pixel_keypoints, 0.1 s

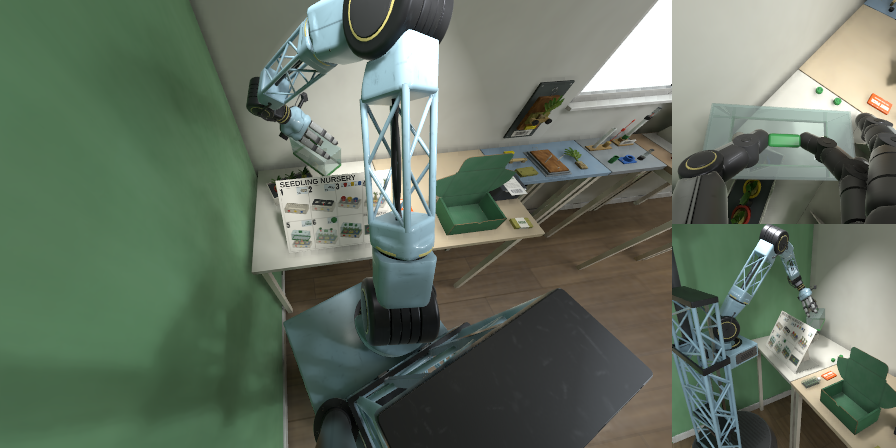R -93 -343 914, 44 8 90, 72 57 -40, 34, tips 0 -30 175, 30 94 176, 0 28 178, -30 101 174. Base. Camera 843, 0 -57 -82

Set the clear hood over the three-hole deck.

R456348481468365483476370493t500512497i500500500m500480493r500496502 B500500500
